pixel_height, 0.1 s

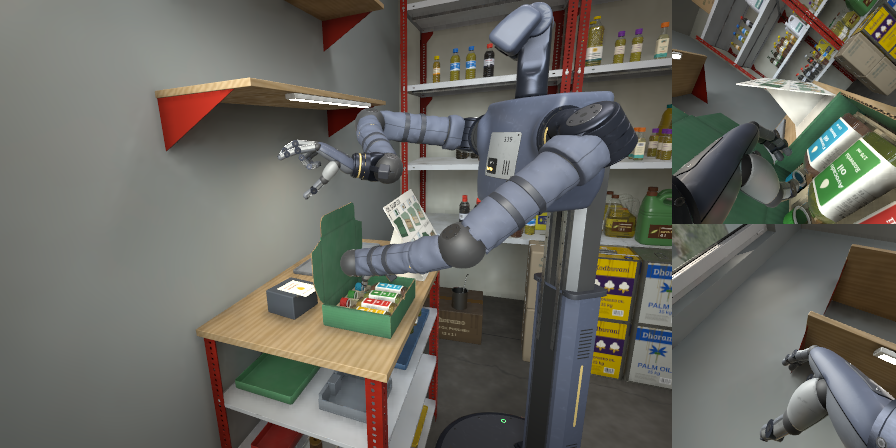R -98 92 839, -88 47 -9, -47 -88 -4, 90, tips 15 -6 124, 23 100 126, 6 99 126, -10 40 66, -21 39 60. L 79 460 1084, -4 85 53, -42 47 -78, 34, tips 15 -20 125, 24 -69 126, 6 -70 126, -10 -40 64, -22 -40 57. Base. Camera 536, -1 25 97, 100 5 0

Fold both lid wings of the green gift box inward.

R295174445500500500499t500500500m500500500r500500500l500500500 L372275094504483493497t500496500i500499500m500500500r500500502l500500502 B500500500
